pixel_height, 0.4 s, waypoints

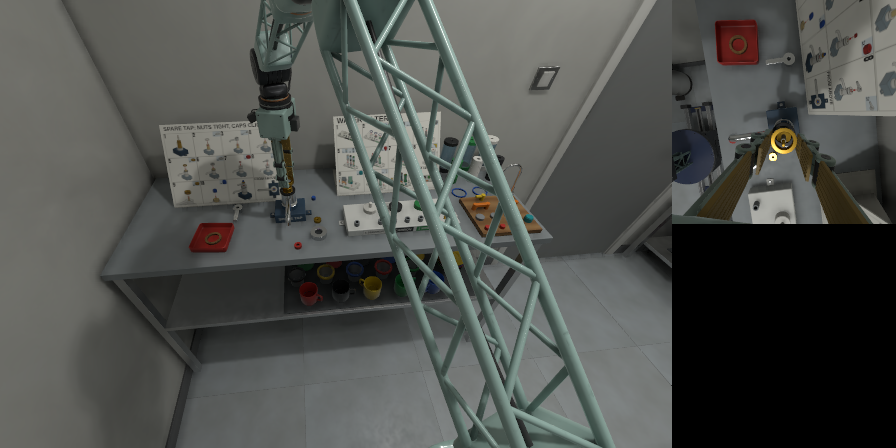R -168 564 823, 0 100 0, 16 0 99, 48. Camera 737, 0 69 72, 100 0 0

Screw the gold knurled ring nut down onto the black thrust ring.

R285176167501500500491
